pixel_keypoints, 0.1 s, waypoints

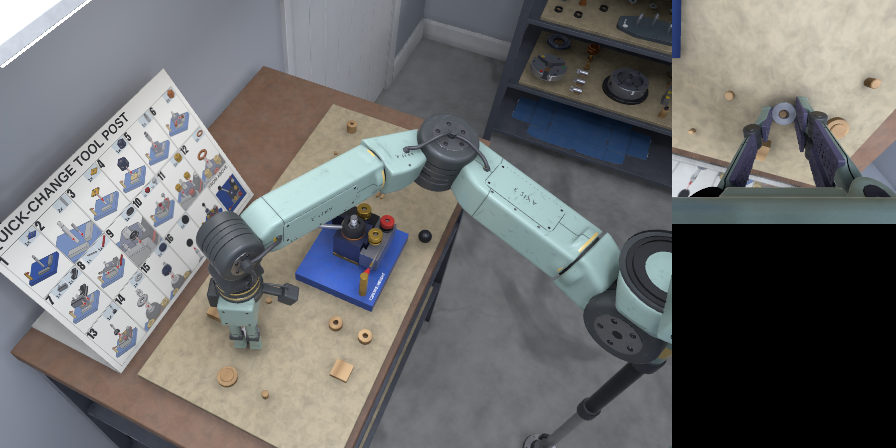R -143 174 951, -2 59 80, -6 80 -59, 29. Base. Camera 906, 1 -60 -80

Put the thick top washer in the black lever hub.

R404583473414624473411657478 B501500500
